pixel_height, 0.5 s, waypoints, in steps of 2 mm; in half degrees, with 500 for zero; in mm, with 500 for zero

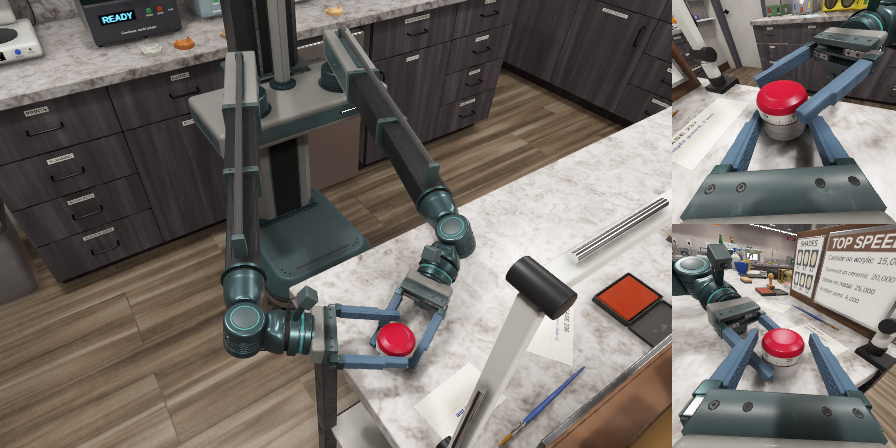R 97 627 395, 99 16 4, 5 -1 -100, 74. L 99 665 396, -52 32 -79, -84 0 55, 61. Camera 1584, 0 69 72, 100 0 0

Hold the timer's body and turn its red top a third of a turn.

R395337479500500500477 L394349460500500500489
